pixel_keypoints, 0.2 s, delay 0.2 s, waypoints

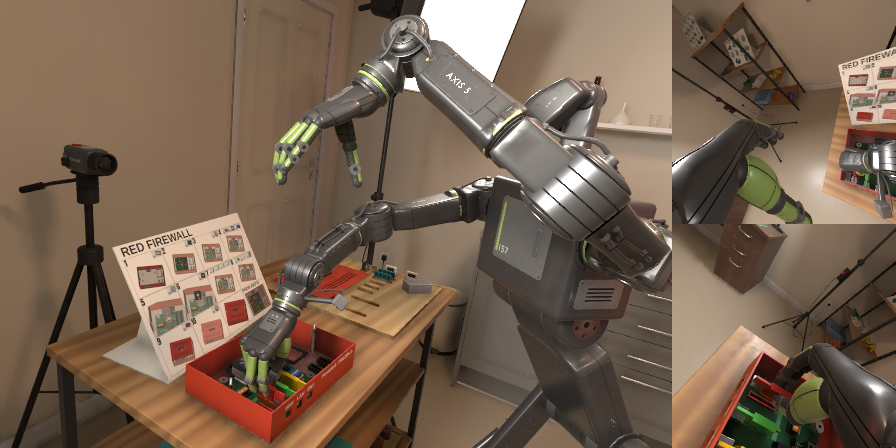R -128 301 767, -11 97 21, -53 12 -84, 5, tips 15 37 124, 23 57 125, 7 57 125, -10 43 56, -22 42 51. L -24 -70 618, -11 96 25, 97 4 25, 96, tips 15 12 123, 21 -106 124, 4 -106 125, -13 -107 122, -28 -104 102. Base. Camera 568, 11 -96 -25

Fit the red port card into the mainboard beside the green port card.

R436652501434736498427743504t502516494i499492497m499493497r500500500l501499501 L491305498 B500500500
